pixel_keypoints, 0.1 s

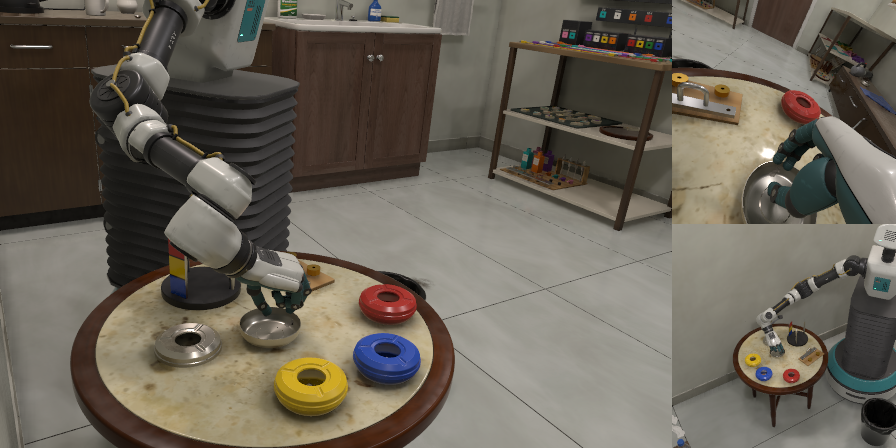R -94 131 937, -2 79 62, 93 -21 30, 20, tips 15 29 124, 24 64 125, 7 65 125, -10 40 66, -22 39 59. Base. Camera 1030, 6 -92 -38

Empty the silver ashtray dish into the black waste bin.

R438539494425624500452618496t500499500i500501500m500500500r500500499l501500499 B500500500
